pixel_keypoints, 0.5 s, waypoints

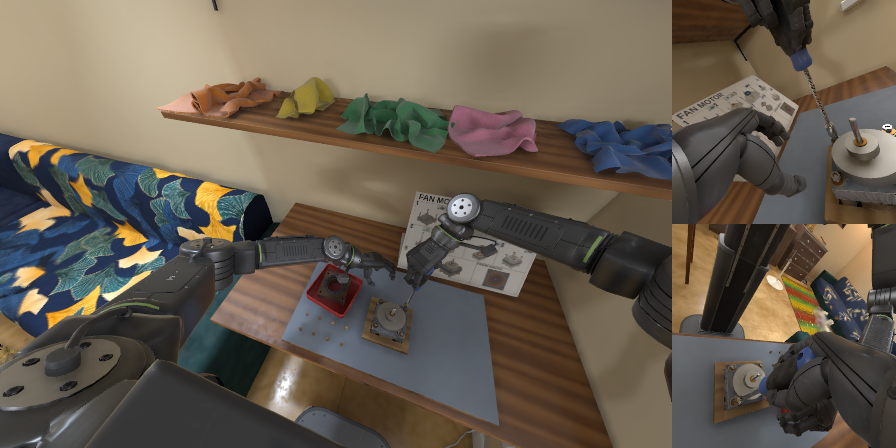R 210 140 563, 4 71 71, -88 36 -32, 22, tips 13 21 105, 20 55 106, 5 55 105, -9 36 47, -18 35 43. L 141 171 689, 39 76 52, -91 40 9, 49, tips 13 -8 104, 20 -70 106, 5 -70 105, -8 -34 55, -18 -33 50. Base. Camera 753, 0 -70 -71

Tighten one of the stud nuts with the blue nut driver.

R593541509585582501577587514t501511498i499492498m501496499r500500500l500500500 L532541500533589501556574499t500500500i500500500m500500500r500500500l500500500 B500500500
